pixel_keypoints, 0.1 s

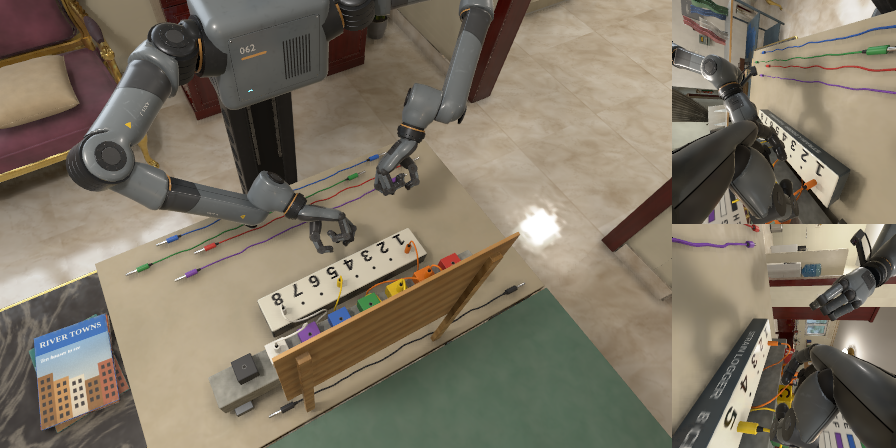R 9 61 1055, 35 92 16, 93 -36 5, 13, tips 17 26 108, 26 67 109, 6 44 75, -13 40 67. L 160 -77 1082, 34 86 39, 93 -37 -1, 13, tips 17 -26 108, 26 -67 109, 6 -43 75, -13 -40 67. Base. Camera 1896, 3 -52 -86

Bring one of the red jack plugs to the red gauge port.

R480458490491531501506520505t500500500i500500499m500500500r500500499 L550380506572440513556449516t500501500i500500501m500500500r500500500 B500500500
